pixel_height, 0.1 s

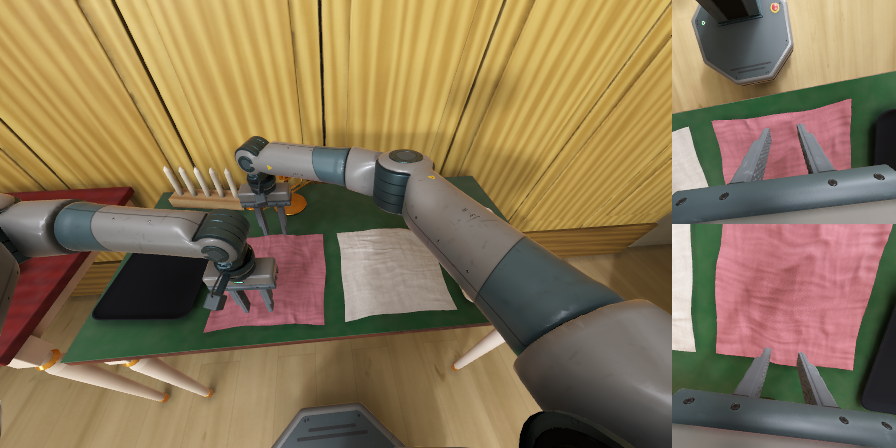R -185 566 503, 0 100 0, -100 0 -5, 45. L -184 564 260, -1 100 0, -100 -1 -5, 45. Base. Camera 639, 0 73 68, 100 0 0

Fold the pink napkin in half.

R273230066501500501500 L261306065500500500500 B500500500
